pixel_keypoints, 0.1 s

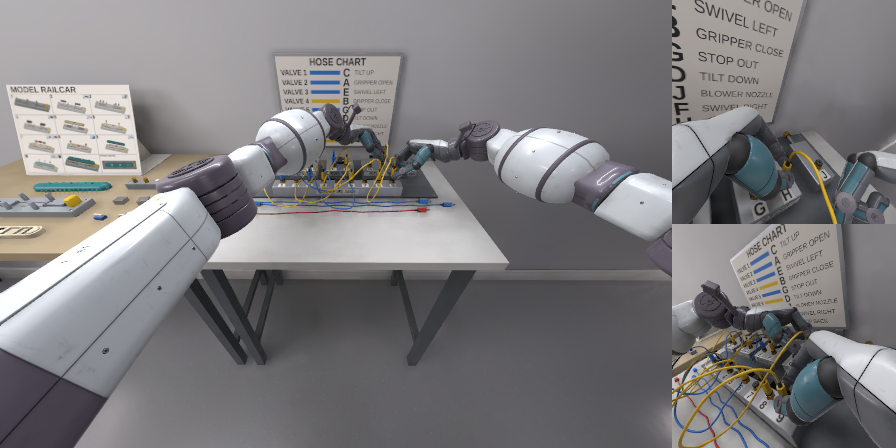R 194 -170 737, -73 65 23, -38 -65 66, 0, tips 22 44 152, 24 73 154, 9 56 78. L 167 -250 824, 70 64 31, -26 63 -73, 0, tips 22 -45 152, 24 -72 154, 9 -56 78. Base. Head 0 40. Camera 1272, 0 -77 -64

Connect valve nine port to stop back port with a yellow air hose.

R586384505558424509556422500t501509497i502491497m500500500 L522362504544401504544398504t505480492i503520492m500500500 B500500500
